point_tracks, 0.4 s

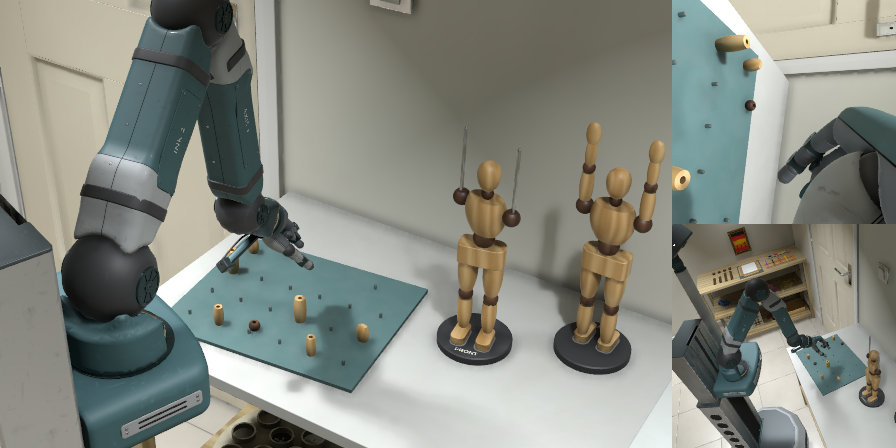R -57 47 1862, 60 58 56, -26 -52 81, 31, tips 15 15 124, 15 78 125, 7 43 74. Camera 1194, 0 -84 -54
0: (254.7, 209.4, 1.796)
1: (304.5, 259.8, 1.842)
2: (297.3, 243.3, 1.883)
3: (0.015, 0.015, 0.124)
4: (0.015, 0.078, 0.125)
5: (0.007, 0.043, 0.074)

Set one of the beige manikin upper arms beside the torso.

0: (250.3, 247.8, 1.835)
1: (299.6, 295.4, 1.882)
2: (292.2, 278.5, 1.924)
4: (0.015, 0.079, 0.125)
